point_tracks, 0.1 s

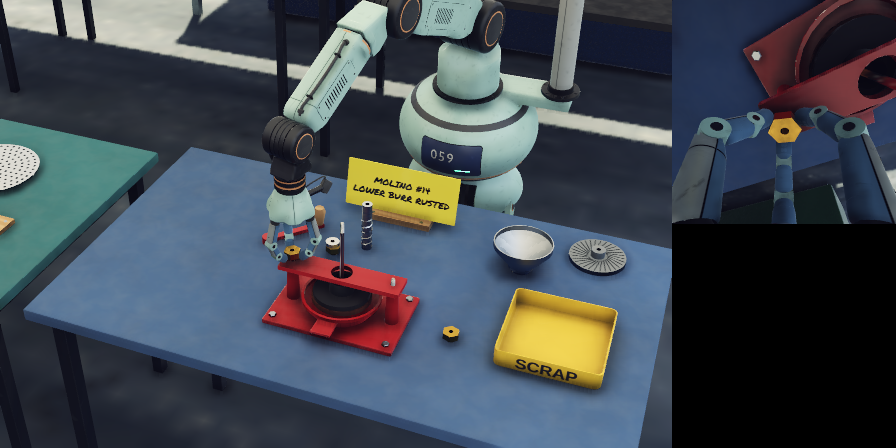R -87 53 1931, 0 82 57, 21 56 -80, 27, tips 0 -21 147, 19 10 146, -18 10 146. Base. Camera 2047, 0 -82 -57
0: (289.4, 199.3, 1.862)
1: (288.8, 243.3, 1.949)
2: (292.9, 257.2, 1.912)
3: (0.000, -0.021, 0.147)
4: (0.019, 0.010, 0.146)
5: (-0.018, 0.010, 0.146)
base: (0.000, 0.000, 0.000)

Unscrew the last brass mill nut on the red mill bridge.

0: (289.1, 199.2, 1.860)
1: (286.1, 246.3, 1.940)
2: (295.9, 253.9, 1.919)
3: (0.000, -0.008, 0.141)
4: (0.003, 0.000, 0.138)
5: (-0.001, 0.005, 0.138)
